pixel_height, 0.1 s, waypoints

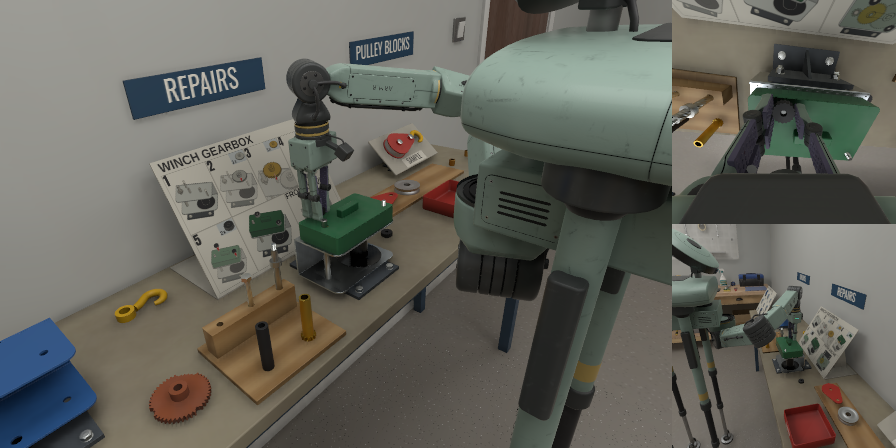R -56 374 786, 0 100 0, 59 0 81, 27. Base. Camera 536, -3 47 88, 100 5 0

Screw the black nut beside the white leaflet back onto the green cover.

R317206162500556500496 B500500500
